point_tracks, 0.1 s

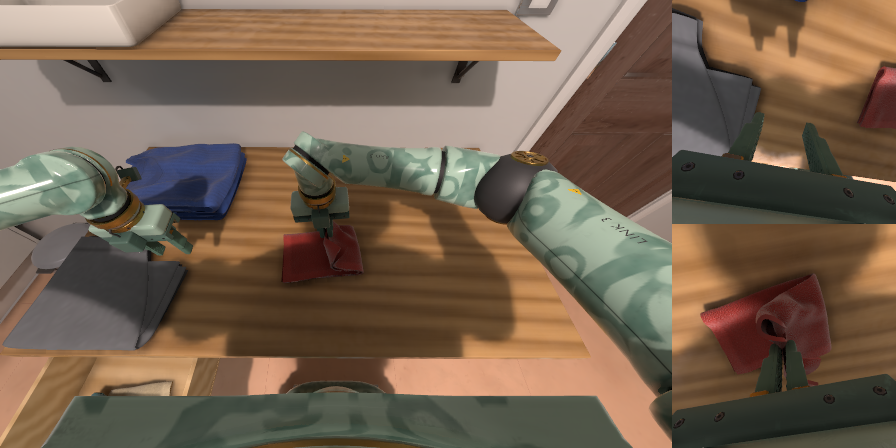R -23 17 564, 8 58 81, 100 -9 -4, 7. L -335 50 497, 6 51 86, 100 -5 -4, 49. Base. Head 0 54. Camera 1337, 0 -58 -81
0: (318.1, 195.9, 0.467)
1: (319.5, 231.0, 0.565)
2: (331.0, 230.0, 0.564)
10: (124.7, 215.6, 0.395)
11: (187.8, 246.5, 0.496)
12: (155.3, 247.9, 0.499)
base: (0.000, 0.000, 0.000)
head: (-0.001, 0.950)

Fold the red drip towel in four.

0: (297.3, 206.0, 0.484)
1: (303.8, 238.0, 0.583)
2: (314.3, 236.9, 0.581)
10: (124.8, 215.6, 0.394)
11: (188.0, 246.6, 0.496)
12: (155.4, 248.0, 0.498)
